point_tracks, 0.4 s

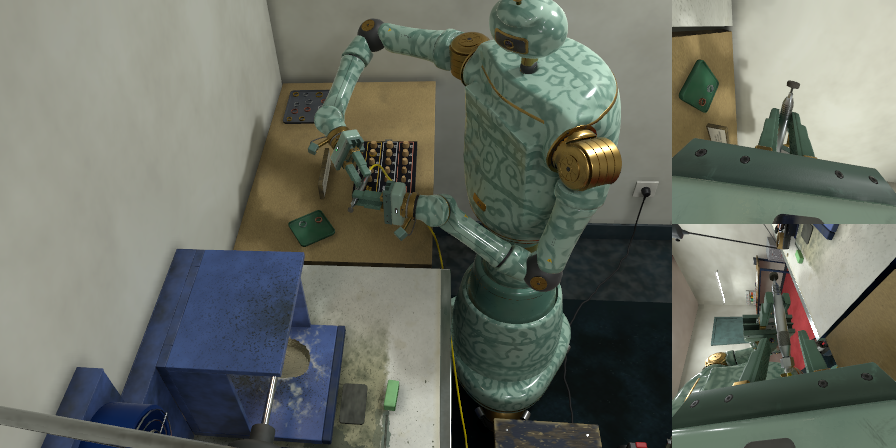R 69 -122 1686, 42 80 -42, -30 56 77, 40. L 57 -67 1639, -95 -16 28, -10 -69 -72, 15. Base. Camera 1358, -10 -69 -72
0: (342.0, 142.5, 1.736)
1: (365.1, 169.6, 1.663)
2: (357.5, 183.6, 1.709)
10: (402.9, 203.9, 1.605)
11: (356.6, 192.0, 1.626)
12: (357.7, 201.8, 1.652)
base: (0.000, 0.000, 0.000)

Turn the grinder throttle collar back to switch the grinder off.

0: (342.7, 143.7, 1.734)
1: (363.8, 174.9, 1.673)
2: (360.4, 181.1, 1.694)
10: (402.9, 203.8, 1.605)
11: (356.9, 194.0, 1.632)
12: (357.5, 199.6, 1.646)
